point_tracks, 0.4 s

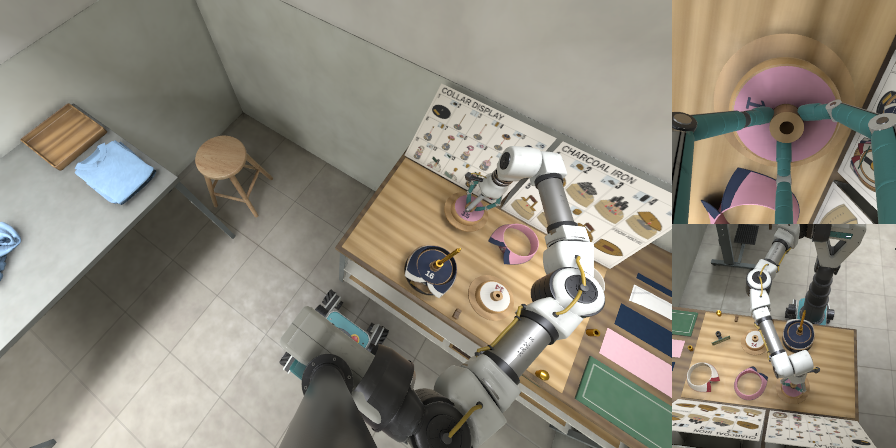R 491 -62 1037, 0 36 93, 76 -61 23, 26, tips 0 -17 198, 18 11 199, -17 10 199. Base. Camera 1037, -1 -36 -93
0: (486.2, 190.6, 0.925)
1: (466.0, 209.8, 1.031)
2: (474.1, 202.3, 1.042)
3: (0.000, -0.017, 0.198)
4: (0.018, 0.011, 0.199)
5: (-0.017, 0.010, 0.199)
base: (0.000, 0.000, 0.000)

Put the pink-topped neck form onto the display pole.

0: (496.9, 185.2, 0.822)
1: (474.6, 205.7, 0.930)
2: (480.6, 200.3, 0.937)
3: (0.000, -0.001, 0.193)
4: (-0.006, -0.004, 0.189)
5: (0.006, -0.004, 0.190)
